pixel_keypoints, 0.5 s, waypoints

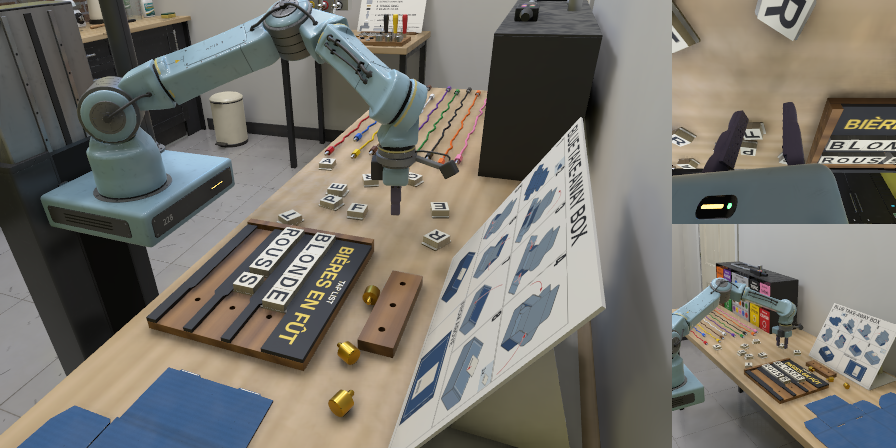R 109 -31 879, 4 87 49, -15 49 -86, 43. Base. Camera 473, -4 -87 -49

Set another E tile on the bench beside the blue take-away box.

R602367566597445561600467564
